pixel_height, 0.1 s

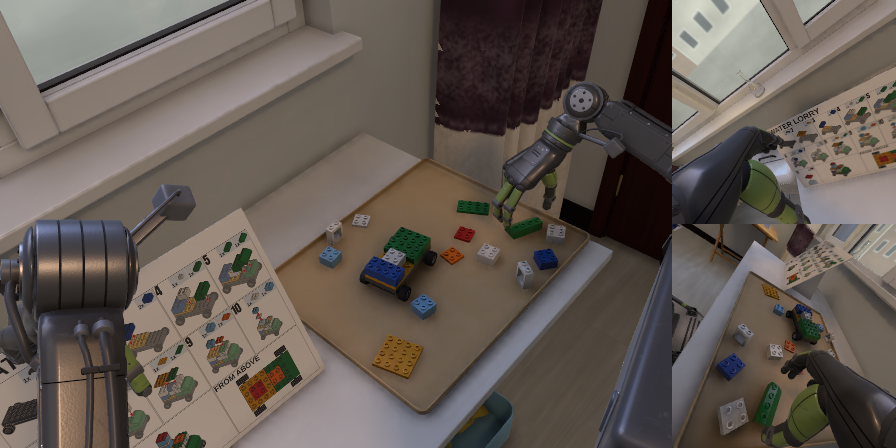R 287 779 848, 0 100 -1, -93 0 -37, 77, tips 15 1 124, 24 93 125, 6 93 125, -10 40 66, -21 39 60. L -277 469 340, 0 100 0, 84 0 -54, 96, tips 15 12 123, 21 -106 124, 4 -106 125, -13 -107 122, -28 -104 102. Base. Camera 835, -6 67 74, 100 9 0

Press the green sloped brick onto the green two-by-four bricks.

R526210054500500499500t500500500i500501500m500500500r500500499l500500500 L098358366500500500500 B500500500
